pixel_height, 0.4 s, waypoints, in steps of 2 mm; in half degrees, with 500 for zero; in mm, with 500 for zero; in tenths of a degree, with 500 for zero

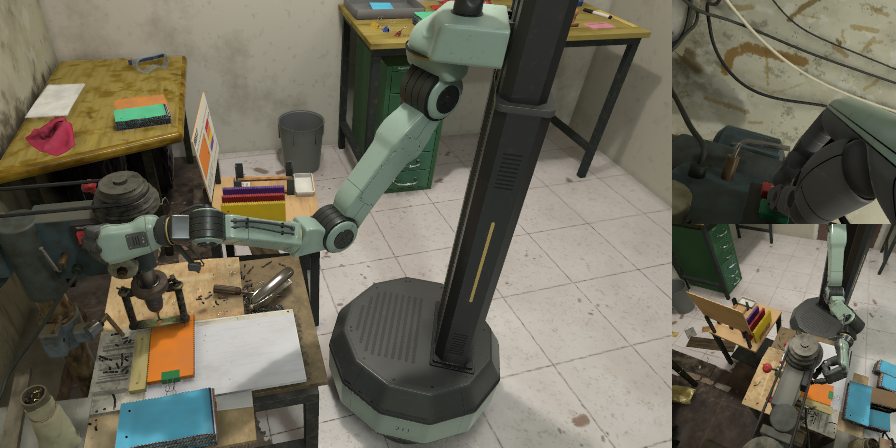R -501 716 834, -78 30 55, -62 -17 -77, 0, tips 20 49 148, 22 68 150, 8 52 90, -14 48 80. Base. Camera 1561, 2 62 79, 100 -3 0

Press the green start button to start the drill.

R115257411480508487500t500503500i501494499m500500500r500500499 B500500499
